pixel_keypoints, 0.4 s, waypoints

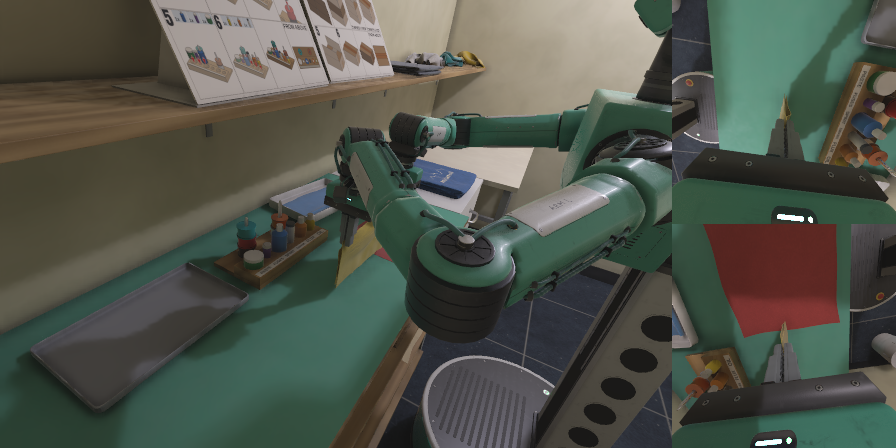R 143 -43 953, -14 86 48, 84 36 -41, 2. L 23 33 786, -13 86 49, -84 -36 41, 2. Base. Camera 546, 10 -87 -48

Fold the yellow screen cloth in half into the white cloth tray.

R571401560557459556561462560 L529431575516499570522503574 B500500500
